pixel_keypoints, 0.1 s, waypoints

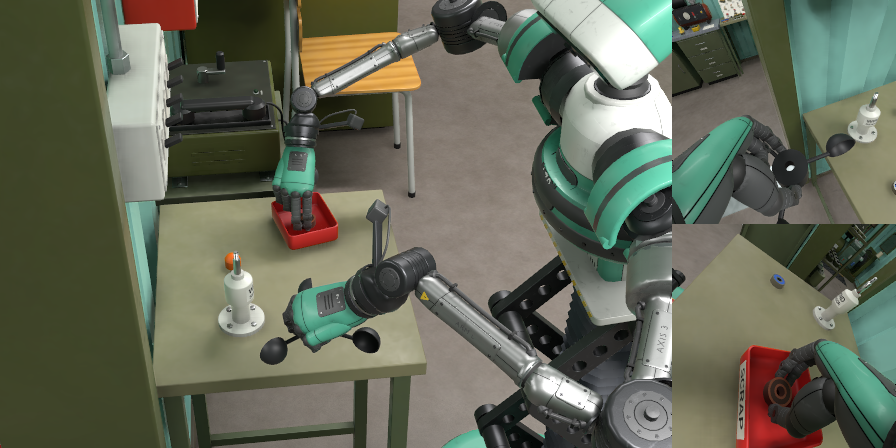R -59 -13 1882, 1 79 62, -14 61 -78, 28, tips 15 25 124, 24 69 125, 7 68 124, -10 43 56, -22 42 50. L -26 145 1385, -4 46 89, 99 -9 9, 26, tips 14 -19 124, 15 -75 125, 6 -46 63, -10 -43 56, -22 -42 51. Base. Camera 1176, 0 -79 -62

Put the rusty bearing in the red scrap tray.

R466420504470487501467504507t504532488i498484495m499486494r500500500l501499501 L482600500491650499469653501t503471492i504528492m500500500r500499499l500499499 B500500500
